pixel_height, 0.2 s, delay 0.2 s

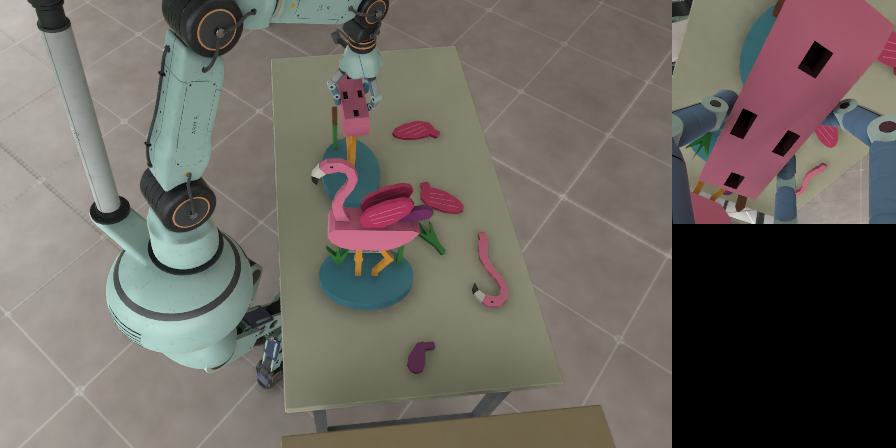R 44 907 943, -2 100 -1, 99 2 13, 60, tips 0 -48 147, 28 19 145, -28 18 145. Base. Camera 1201, -1 84 54, 100 1 0

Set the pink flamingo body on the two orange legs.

R358097288499499499485t500517497i498489498m502491498 B500500500
